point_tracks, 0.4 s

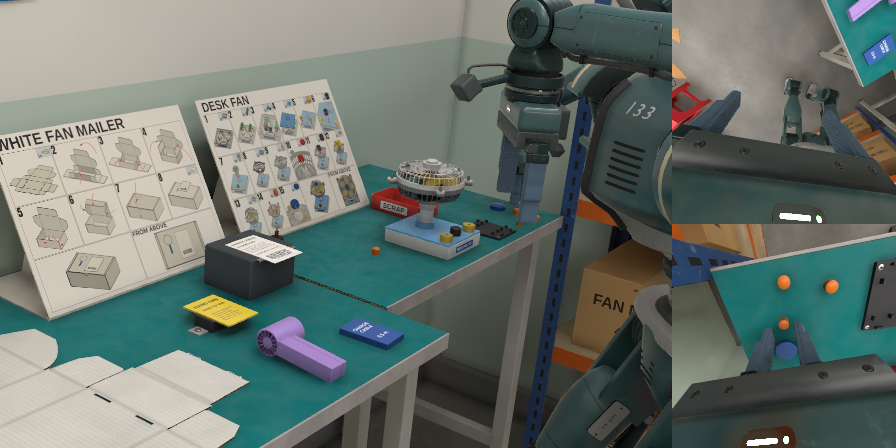R 417 -61 2225, -7 94 33, -54 24 -81, 28. L 217 -32 1167, -8 94 33, -4 -33 94, 110. Base. Camera 679, 8 -94 -33
0: (523.9, 145.8, 2.185)
1: (521.0, 194.2, 2.244)
2: (512.9, 198.9, 2.205)
10: (529.8, 97.9, 1.128)
11: (504.2, 180.5, 1.228)
12: (527.9, 213.6, 1.106)
base: (0.000, 0.000, 0.000)

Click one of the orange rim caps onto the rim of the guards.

0: (522.1, 155.7, 2.194)
1: (519.3, 203.7, 2.252)
2: (511.1, 208.5, 2.213)
10: (529.6, 97.8, 1.128)
11: (504.0, 180.4, 1.228)
12: (527.8, 213.5, 1.106)
